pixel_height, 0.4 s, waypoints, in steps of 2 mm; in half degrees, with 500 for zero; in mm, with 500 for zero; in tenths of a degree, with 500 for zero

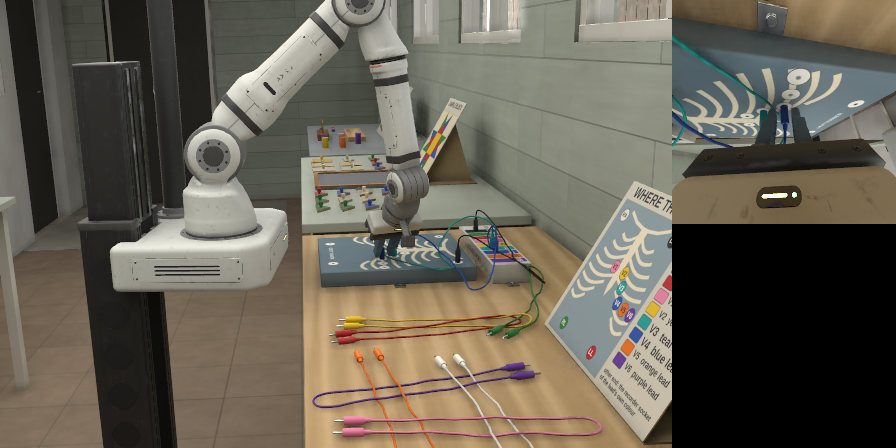R 95 454 1633, -19 78 59, -95 0 -31, 21. Base. Camera 1312, -1 23 97, 100 3 0

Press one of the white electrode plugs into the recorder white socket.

R385243438500501500500 B500500500
